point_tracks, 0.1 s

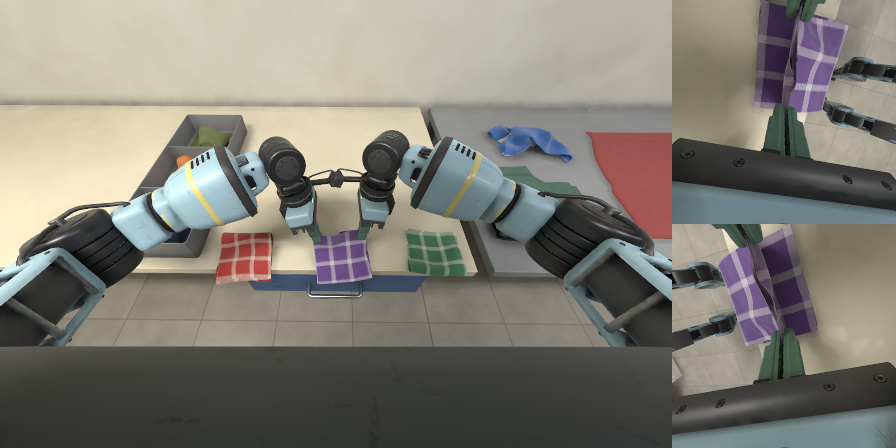R 62 22 587, -14 71 69, 0 -70 72, 2. L -46 29 581, 24 68 69, 1 71 -70, 2. Base. Head 0 54. Camera 1351, 0 -59 -81
0: (373.4, 192.2, 0.504)
1: (361.3, 235.7, 0.579)
2: (360.6, 228.9, 0.595)
10: (297.9, 197.1, 0.498)
11: (315.4, 238.9, 0.573)
12: (315.8, 231.9, 0.589)
base: (0.000, 0.000, 0.000)
head: (0.001, 0.940)

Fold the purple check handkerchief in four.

0: (371.9, 193.0, 0.524)
1: (360.5, 235.1, 0.598)
2: (359.9, 229.4, 0.612)
10: (298.9, 197.4, 0.518)
11: (315.6, 237.9, 0.592)
12: (316.0, 231.9, 0.607)
